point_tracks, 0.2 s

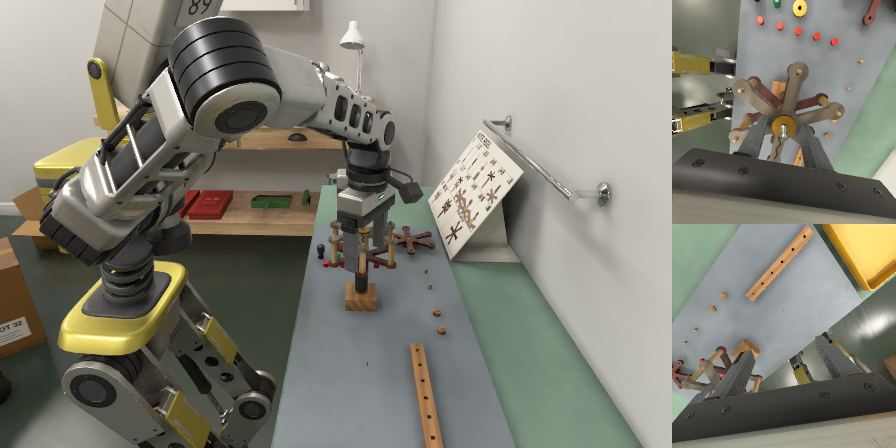R 51 47 739, 0 90 44, -54 37 -75, 85. L 58 4 930, 0 89 45, 100 1 -3, 43. Base. Camera 1386, 0 -90 -44
0: (367.0, 184.8, 0.686)
1: (379.1, 238.6, 0.778)
2: (348.8, 264.6, 0.699)
10: (363.7, 171.6, 0.876)
11: (376.8, 224.9, 0.929)
12: (347.4, 224.5, 0.931)
base: (0.000, 0.000, 0.000)

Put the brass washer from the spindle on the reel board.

10: (363.6, 171.4, 0.876)
11: (366.7, 224.7, 0.929)
12: (357.4, 224.5, 0.930)
